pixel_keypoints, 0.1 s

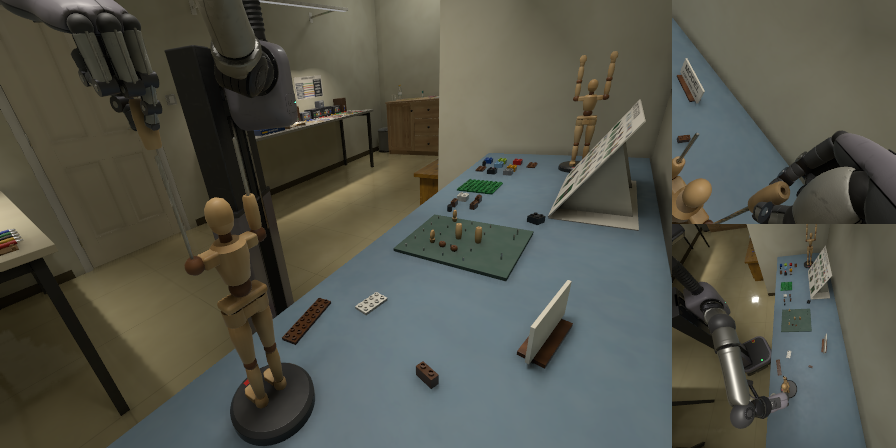R -170 -94 275, 16 85 50, 86 12 -49, 5, tips 14 26 105, 13 51 106, 6 37 57, -9 35 50. Base. Camera 1143, -12 -91 -40

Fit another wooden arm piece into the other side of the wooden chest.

R230115512303352507316351516t501506498i501495499m500500500r500500500 B500500500
